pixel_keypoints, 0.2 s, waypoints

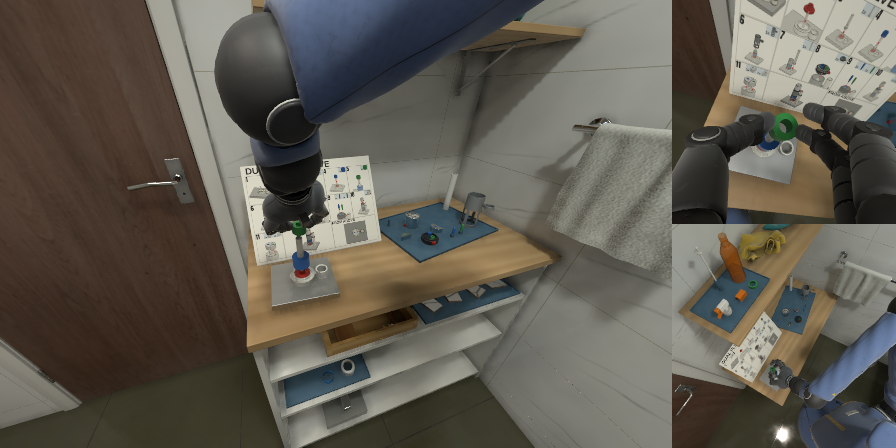R -91 -6 522, -13 27 95, 88 -41 24, 27, tips 0 -21 176, 15 31 178, -15 24 180. Base. Head 16 31. Camera 461, 0 -86 -51

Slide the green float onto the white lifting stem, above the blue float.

R457473506453504508465496502t500514494i500500500m500478492 B500500500
